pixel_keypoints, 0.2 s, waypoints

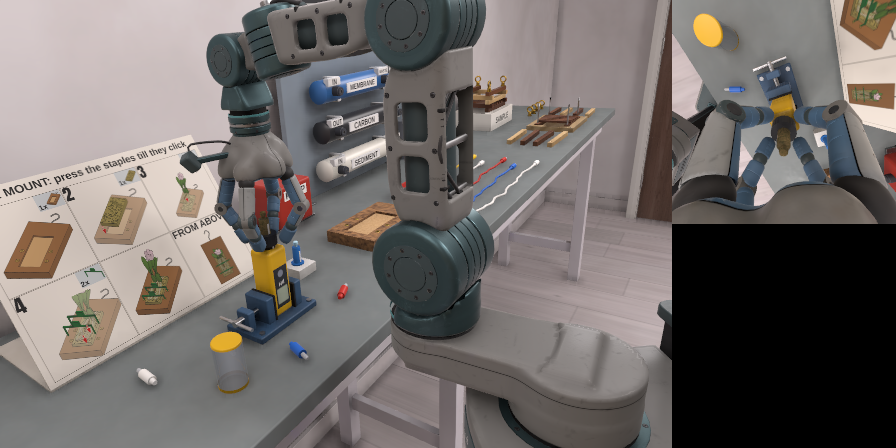R -111 14 788, 8 93 37, 19 -37 91, 44, tips 0 -31 157, 31 0 157, 0 31 157, -31 0 157. Base. Camera 1307, -7 -93 -37

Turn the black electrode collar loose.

R419401499424521508433502492t500509500i493500500m500494500r507500500
